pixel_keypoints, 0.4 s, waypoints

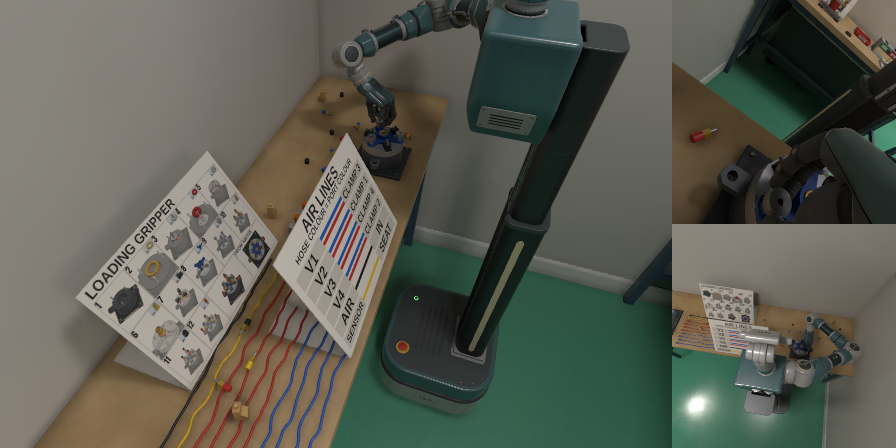R 133 -319 1344, 0 68 74, 94 26 -24, 21, tips 15 29 125, 24 65 126, 6 65 126, -10 40 66, -21 39 60. Base. Camera 884, 0 -68 -73

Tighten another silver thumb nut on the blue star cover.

R545291501539343499545345503t504536484i497482493m499483491r500500495l501501496 B500500500
